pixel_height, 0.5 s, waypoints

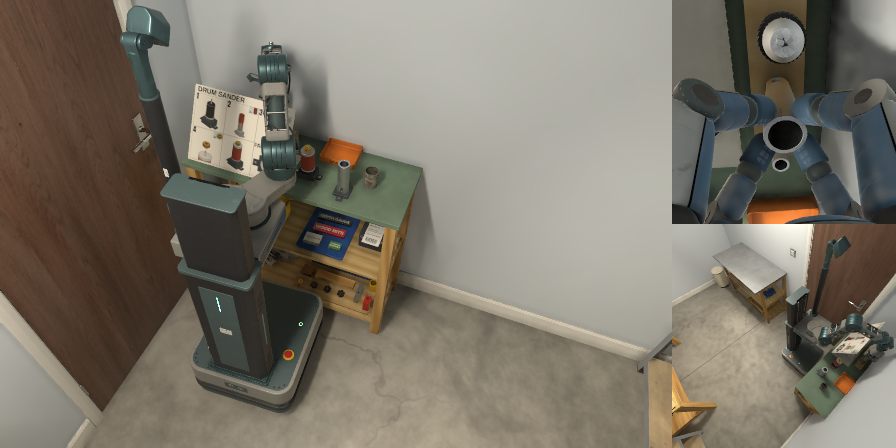R -218 1305 1714, -4 100 9, 91 0 40, 24, tips 0 -21 155, 22 0 156, 0 22 156, -22 0 156. Base. Camera 1449, 2 76 65, 100 -3 0

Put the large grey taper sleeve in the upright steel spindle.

R273110147500500500485t500518490i471500481m500471481r529500482 B500500500
